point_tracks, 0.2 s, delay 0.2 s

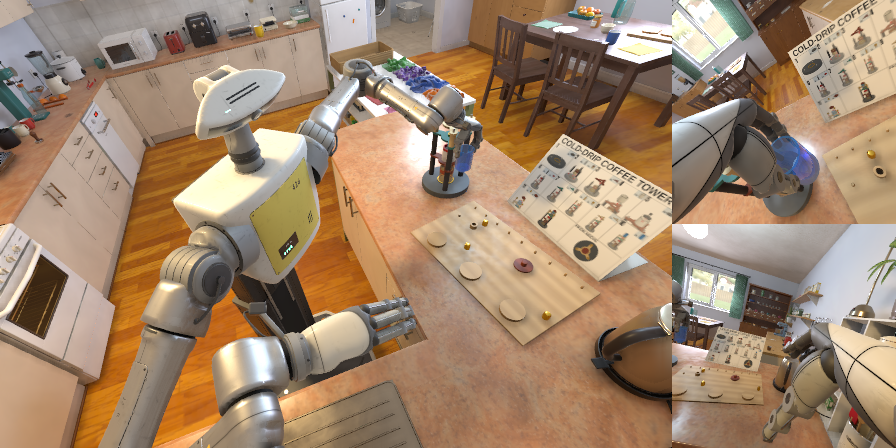R 66 169 544, 54 16 83, 78 -47 -41, 104, tips 9 -10 133, 25 112 135, 7 113 135, -11 113 131. L 456 -256 1084, 13 70 70, -86 43 -27, 49, tips 13 -16 134, 26 -81 136, 6 -81 135, -11 -47 60. Base. Camera 927, -13 -69 -71
0: (336.1, 326.6, 0.445)
1: (345.0, 330.3, 0.569)
2: (403.3, 306.1, 0.518)
3: (0.009, -0.010, 0.133)
4: (0.025, 0.112, 0.135)
5: (0.007, 0.113, 0.135)
6: (-0.011, 0.113, 0.131)
10: (471.2, 117.9, 1.000)
11: (457.6, 153.6, 1.074)
12: (472.3, 146.5, 1.093)
13: (0.013, -0.016, 0.134)
14: (0.026, -0.081, 0.136)
15: (0.006, -0.081, 0.135)
16: (-0.011, -0.047, 0.060)
base: (0.000, 0.000, 0.000)

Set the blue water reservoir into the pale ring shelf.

0: (336.5, 327.5, 0.443)
1: (345.3, 331.0, 0.568)
2: (403.8, 306.8, 0.517)
10: (473.5, 83.2, 0.955)
11: (461.1, 122.3, 1.031)
12: (472.5, 116.8, 1.046)
13: (0.015, -0.049, 0.127)
14: (0.024, -0.065, 0.132)
15: (0.006, -0.065, 0.130)
